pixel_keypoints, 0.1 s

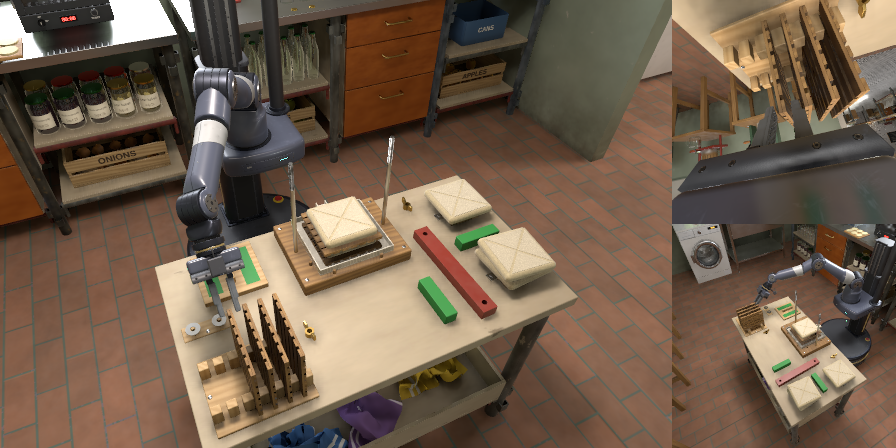R -228 179 1064, 29 96 4, 91 -29 31, 23. Base. Camera 1055, 1 -71 -70

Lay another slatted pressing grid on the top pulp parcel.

R376546500383631500403621500 B500500500
